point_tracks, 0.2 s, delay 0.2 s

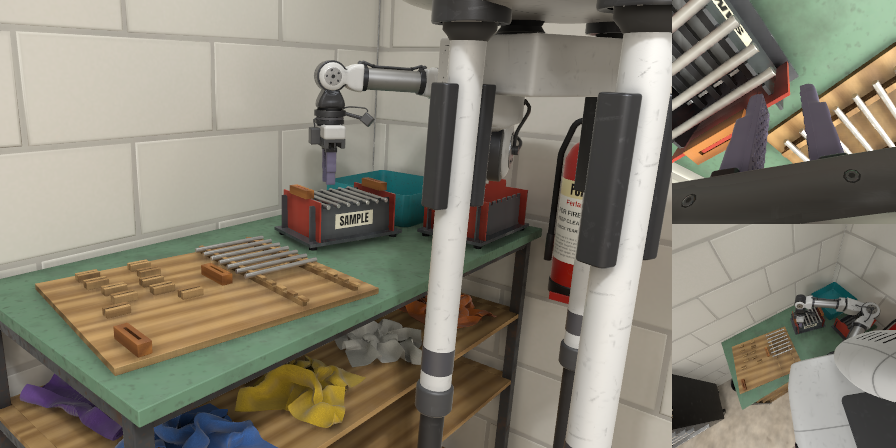R -16 -105 1324, -2 97 26, 22 26 -94, 26. Base. Camera 413, 2 -97 -26
0: (328.7, 123.2, 1.293)
1: (325.7, 175.0, 1.346)
2: (330.0, 178.7, 1.302)
base: (0.000, 0.000, 0.000)

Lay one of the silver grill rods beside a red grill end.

0: (281.7, 139.4, 1.269)
1: (277.2, 191.4, 1.320)
2: (286.2, 195.5, 1.282)
